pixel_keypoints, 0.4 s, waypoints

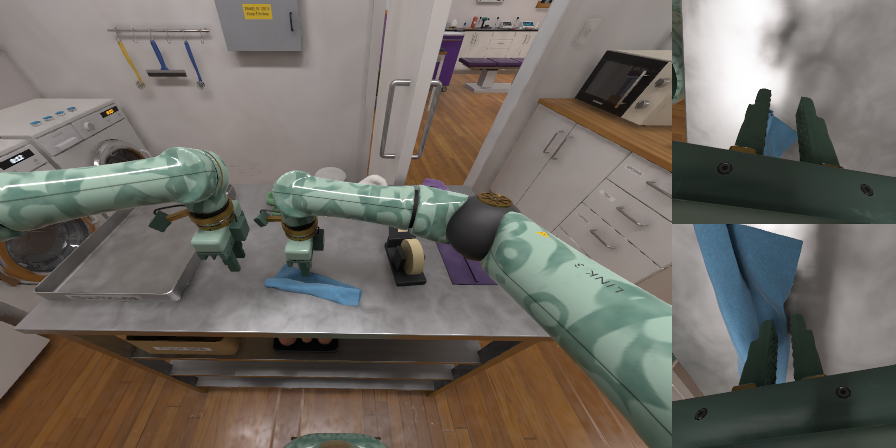R -70 102 529, 0 74 67, 4 -67 74, 14. L -213 77 480, -1 72 70, -1 -70 72, 24. Base. Head 0 45. Camera 477, 0 -71 -71

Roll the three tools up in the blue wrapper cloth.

R469501480473566483475553475 L380491499 B500500500 E500500
